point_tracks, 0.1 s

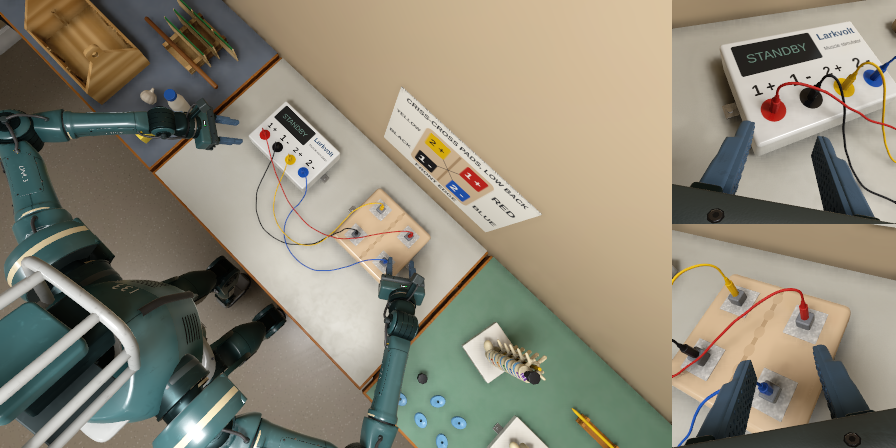R 179 111 1021, 12 -60 79, 99 17 -2, 48. L -293 -270 1082, 71 -6 70, 22 97 -14, 49. Base. Camera 1177, 0 -15 -99
0: (400.4, 296.0, 0.926)
1: (387.4, 261.0, 1.022)
2: (411.9, 265.3, 1.021)
10: (195.0, 125.7, 0.997)
11: (237.1, 142.0, 1.077)
12: (232.9, 120.1, 1.087)
base: (0.000, 0.000, 0.000)

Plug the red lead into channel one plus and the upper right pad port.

0: (382.2, 306.9, 0.909)
1: (372.9, 269.8, 1.004)
2: (397.4, 275.8, 1.002)
10: (186.0, 135.6, 0.976)
11: (230.1, 149.6, 1.056)
12: (223.9, 126.8, 1.066)
